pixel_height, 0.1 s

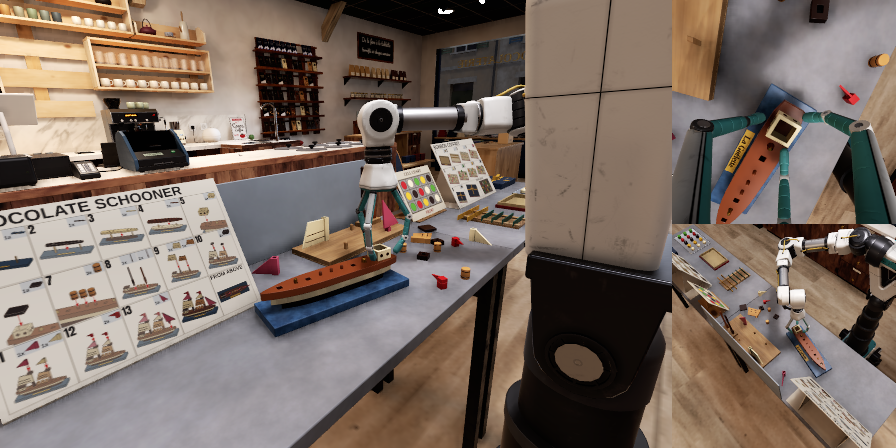R 92 296 738, 2 100 0, 55 -1 -83, 65, tips 0 -39 199, 34 19 199, -34 20 199. Base. Camera 386, -1 30 95, 100 3 0

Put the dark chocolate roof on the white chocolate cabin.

R378248089500500500506t500497500i502501500m497501500 B500500500
